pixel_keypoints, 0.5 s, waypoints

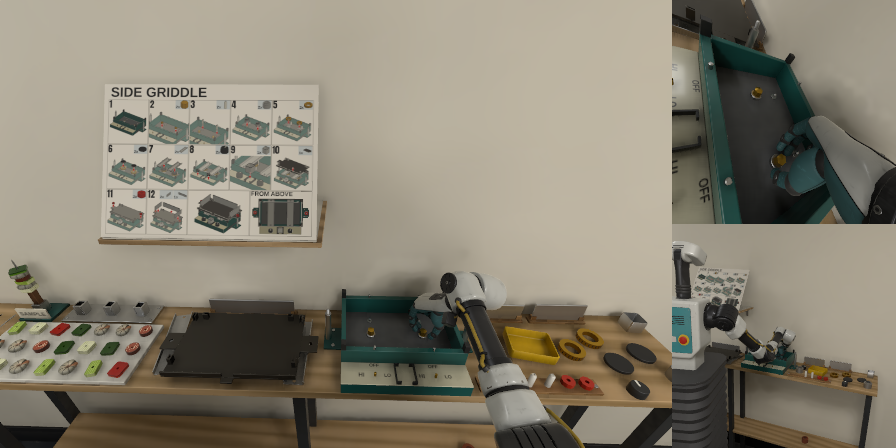R 235 284 797, 0 87 48, -69 -35 64, 27, tips 15 26 124, 23 68 125, 6 68 125, -10 40 66, -22 39 60. Base. Head -13 28. Camera 680, 0 -87 -49

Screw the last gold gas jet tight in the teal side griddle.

R593606501592663504580651497t500505500i500497500m500495500r500500500l500500500 B500500500
